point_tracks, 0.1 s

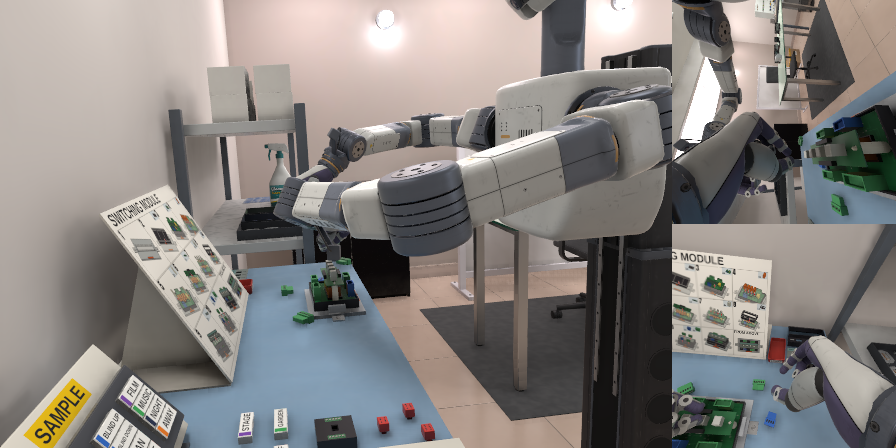R -81 -16 1171, -3 94 -34, -99 3 15, 10, tips 15 29 124, 15 65 126, 6 44 75, -10 40 66, -22 39 60. L -15 45 1054, -23 53 81, -83 33 -45, 0, tips 15 -37 124, 16 -54 126, 6 -44 74, -10 -40 66, -21 -39 59. Base. Camera 351, -6 -98 -18
0: (303.0, 170.1, 1.211)
1: (306.9, 216.1, 1.168)
2: (294.2, 216.4, 1.173)
3: (0.015, 0.029, 0.124)
4: (0.015, 0.065, 0.126)
5: (0.006, 0.044, 0.075)
6: (-0.010, 0.040, 0.066)
7: (-0.022, 0.039, 0.060)
10: (341.6, 212.8, 0.957)
11: (323.8, 245.7, 1.050)
12: (331.7, 242.4, 1.059)
13: (0.015, -0.037, 0.124)
14: (0.016, -0.054, 0.126)
15: (0.006, -0.044, 0.074)
16: (-0.010, -0.040, 0.066)
17: (-0.021, -0.039, 0.059)
base: (0.000, 0.000, 0.000)

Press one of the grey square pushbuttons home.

0: (303.0, 170.2, 1.212)
1: (306.8, 216.2, 1.169)
2: (294.2, 216.5, 1.173)
3: (0.016, 0.029, 0.124)
5: (0.006, 0.043, 0.074)
7: (-0.021, 0.040, 0.059)
10: (341.9, 202.8, 0.975)
11: (324.5, 244.5, 1.052)
12: (331.2, 240.8, 1.065)
13: (0.015, -0.041, 0.124)
14: (0.016, -0.051, 0.126)
17: (-0.022, -0.039, 0.059)
